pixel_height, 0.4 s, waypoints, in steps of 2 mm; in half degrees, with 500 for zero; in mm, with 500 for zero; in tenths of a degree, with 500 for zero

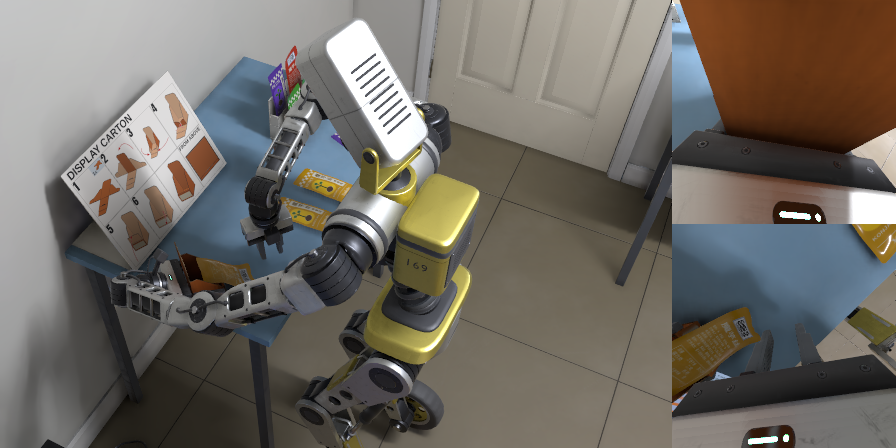R -128 1535 1246, 6 100 3, 91 -7 41, 32. L -261 1559 1178, 88 27 39, 40 0 -91, 83. Base. Camera 2363, 1 76 66, 100 -2 0

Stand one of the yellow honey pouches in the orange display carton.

R255266391500500499500 L212277403500500500495 B500500500
